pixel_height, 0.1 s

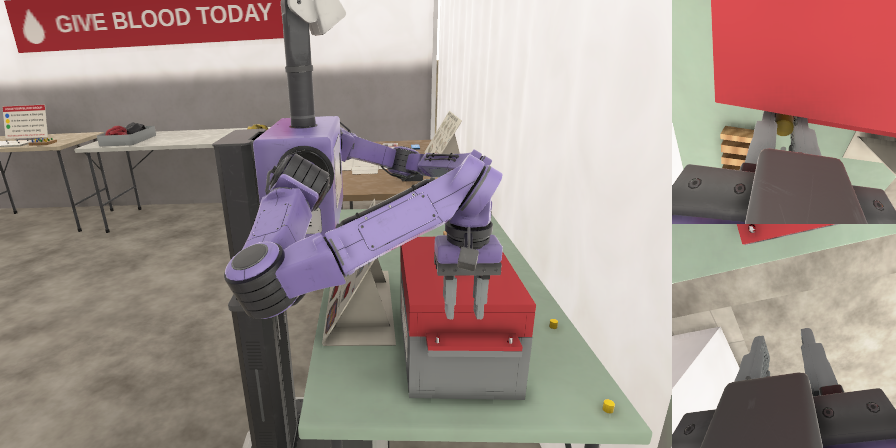R 190 407 646, 0 100 0, 100 0 -8, 36. L 347 515 1164, 0 100 0, -100 0 7, 19. Base. Camera 724, -2 36 93, 100 5 0

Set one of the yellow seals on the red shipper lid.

R463307317500500500500 L469240209500500500481 B500500500
